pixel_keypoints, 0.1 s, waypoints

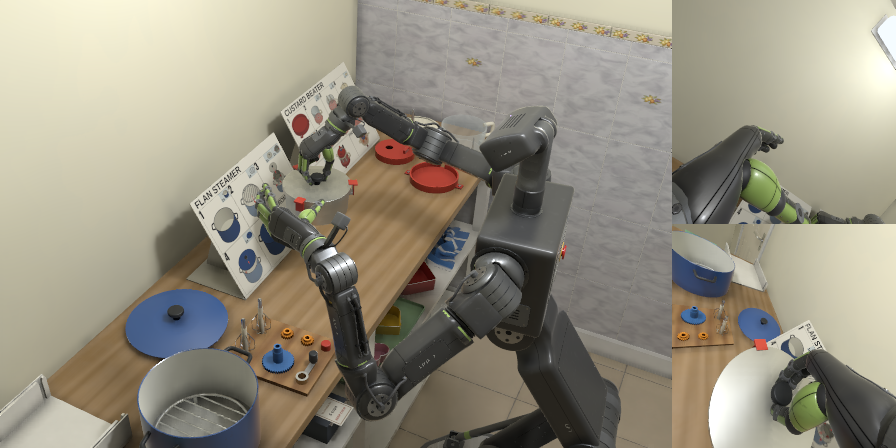R -51 -119 2064, 0 81 58, -95 18 -25, 17, tips 15 28 124, 24 63 125, 6 56 125, -10 43 56, -22 42 51. L -88 -55 1628, 4 -58 82, 97 23 11, 96, tips 15 12 123, 21 -106 124, 4 -106 125, -13 -107 122, -28 -104 102. Base. Camera 1400, 1 -81 -58

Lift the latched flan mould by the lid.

R479368499484428498476429500t502520494i499490497m500492497r500500500l501498501 L451509500484468500429448500 B501506508
